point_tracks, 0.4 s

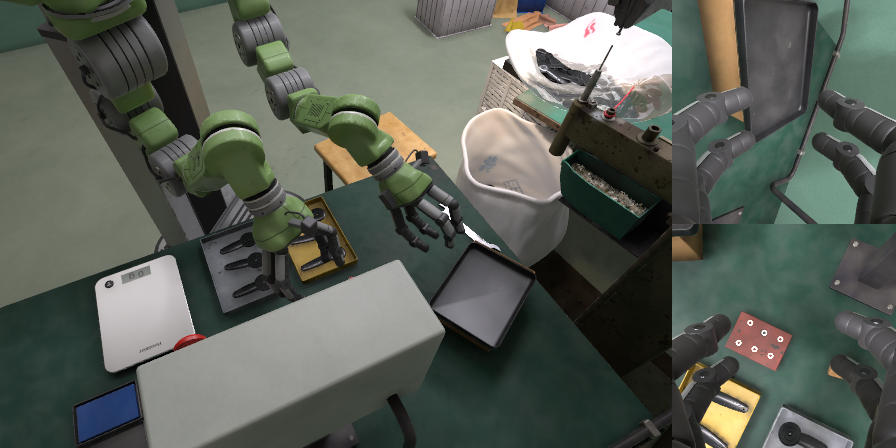R -37 86 700, 41 76 50, -62 63 -46, 74, tips 18 -45 147, 18 45 147, -18 45 147, -18 -45 147. L 186 22 756, 62 75 23, 50 -15 -85, 46, tips 18 31 147, 18 -31 147, -18 -31 147, -18 31 146. Camera 795, -2 -60 -80
0: (277.9, 219.2, 0.641)
1: (330.6, 256.0, 0.721)
2: (293.8, 295.3, 0.678)
3: (0.018, -0.045, 0.147)
4: (0.018, 0.045, 0.147)
5: (-0.018, 0.045, 0.147)
6: (-0.018, -0.045, 0.147)
10: (399.7, 183.6, 0.729)
11: (452.7, 233.1, 0.728)
12: (426.5, 237.8, 0.785)
13: (0.018, 0.031, 0.147)
14: (0.018, -0.031, 0.147)
15: (-0.018, -0.031, 0.147)
16: (-0.018, 0.031, 0.146)

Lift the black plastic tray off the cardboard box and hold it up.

0: (280.9, 233.6, 0.671)
1: (331.2, 267.4, 0.752)
2: (296.0, 305.6, 0.709)
4: (0.018, 0.046, 0.147)
5: (-0.018, 0.046, 0.147)
6: (-0.018, -0.046, 0.147)
10: (397.5, 197.7, 0.760)
11: (448.3, 245.3, 0.758)
12: (423.3, 249.0, 0.815)
13: (0.018, 0.032, 0.146)
16: (-0.018, 0.031, 0.147)
